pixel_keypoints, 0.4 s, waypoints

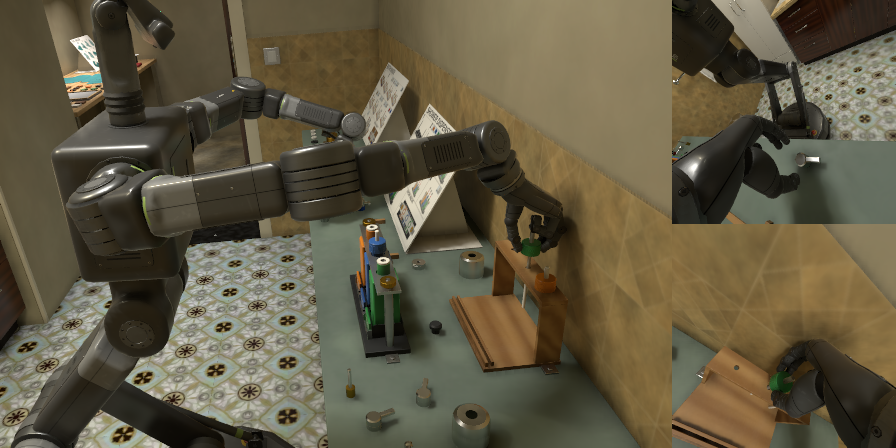R 345 35 953, 7 90 43, 99 -9 4, 26, tips 15 27 124, 24 68 125, 6 69 125, -10 41 57, -21 40 52. L -29 -59 1495, 7 90 43, 77 -32 55, 46, tips 15 -17 124, 24 -77 126, 6 -77 125, -10 -40 66, -21 -39 60. Base. Camera 1470, -7 -90 -43

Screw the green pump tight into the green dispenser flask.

R700358458684461460701459459t500509498i499495499m500494498r499502499l500501499 L486406500499461502479473499t500501500m500500500r500500500l500500499 B500500500
